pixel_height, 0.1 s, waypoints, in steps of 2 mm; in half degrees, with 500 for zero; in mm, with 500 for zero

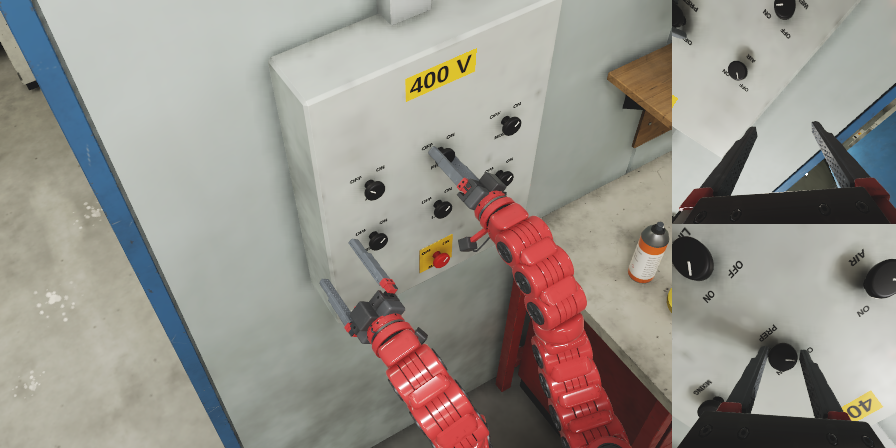R 114 995 956, -48 0 88, -62 -71 -34, 46. L -77 996 722, -48 0 88, -60 73 -33, 80. Camera 2506, -7 77 63, 100 9 0

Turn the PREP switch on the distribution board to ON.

R444156756500501500482 L341265755500500501500
